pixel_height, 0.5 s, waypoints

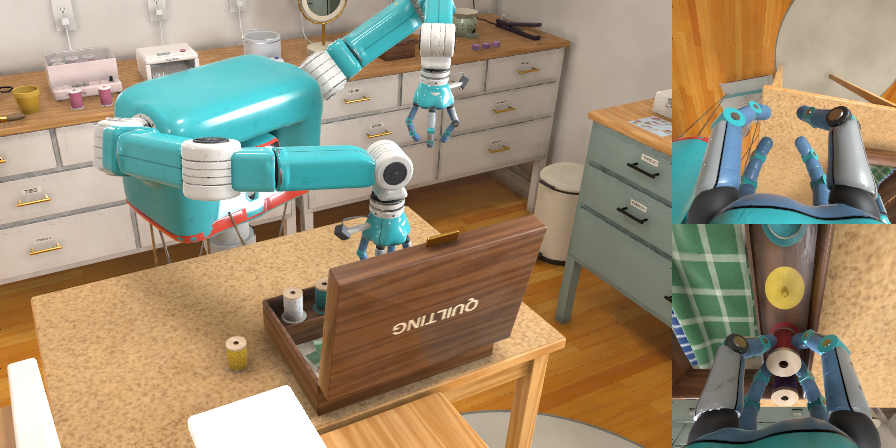R 89 709 1054, 1 100 0, 33 0 94, 27, tips 0 -20 123, 20 0 122, 0 21 123, -21 0 123. L 208 600 1425, 0 100 0, 99 0 -15, 42, tips 0 27 123, 28 0 124, 0 -28 123, -28 0 124. Base. Camera 794, 0 50 87, 100 0 0

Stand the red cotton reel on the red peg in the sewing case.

R384272083500500500485t500506497i492500497m500490496r509500496 L430136194500500500499t500499500i501500500m500500500r499500500 B500500500
